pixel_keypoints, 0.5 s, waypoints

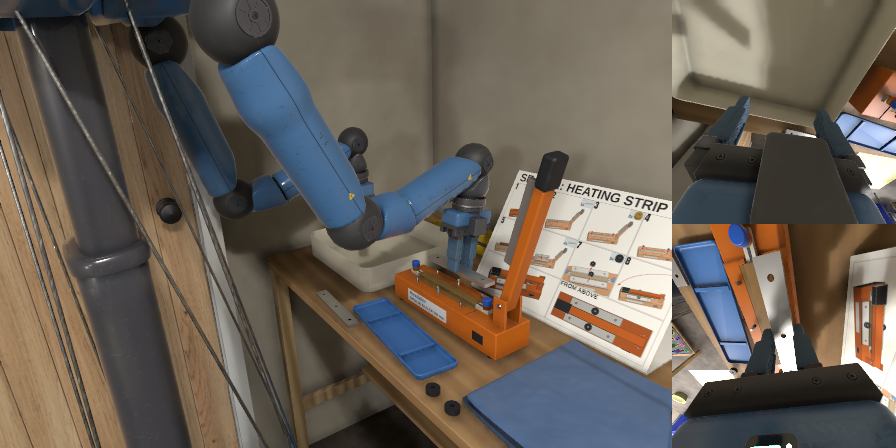R 268 87 1027, -5 96 27, 88 -8 47, 28. L 60 8 1247, 8 94 34, 53 25 -81, 94. Base. Camera 1347, -8 -94 -34

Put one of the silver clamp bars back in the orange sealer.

R629484503615565504629562501 L518437500 B500500500
